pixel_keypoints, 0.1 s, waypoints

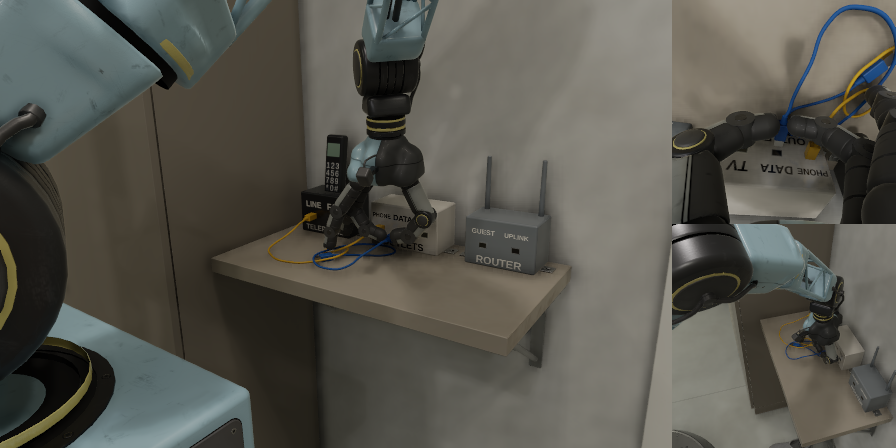R 86 26 927, 5 92 39, -88 -14 45, 7, tips 0 -17 158, 30 93 177, 0 13 160, -30 93 177. Camera 329, -3 -96 -29

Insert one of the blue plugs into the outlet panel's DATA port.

R556416514562519516551517512t500508495i500502499m500488494r500501499
